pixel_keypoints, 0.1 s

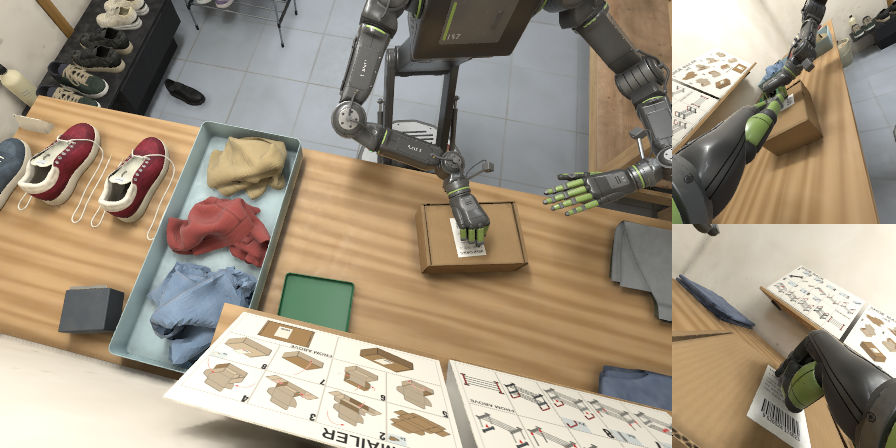R 379 53 1010, 21 86 47, 20 43 -88, 0, tips 21 43 81, 18 44 123, 6 43 74, -10 40 66, -22 39 60. L 618 -68 1002, -30 39 87, 93 -7 35, 27, tips 55 -104 74, 27 -141 100, 4 -150 106, -18 -145 97, -40 -123 85. Base. Camera 1078, -1 -34 -94

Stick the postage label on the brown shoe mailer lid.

R637472507637528506641534506t500501500i499502500m500500500r500500500l500500500 L772426499737460501723461498i500497496m500497496r500500500l500500500 B500500500
